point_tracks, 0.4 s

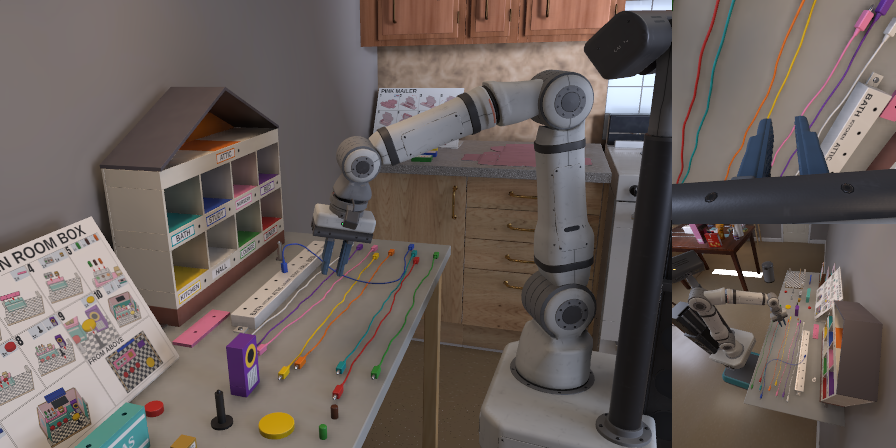R -7 85 1136, -21 89 40, -97 -14 -20, 19. Base. Camera 562, -3 -95 -31
0: (344.9, 211.0, 1.087)
1: (341.3, 268.2, 1.140)
2: (321.8, 265.7, 1.132)
base: (0.000, 0.000, 0.000)

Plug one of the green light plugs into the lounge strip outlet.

0: (364.2, 224.3, 1.040)
1: (363.6, 291.8, 1.054)
2: (342.3, 288.0, 1.057)
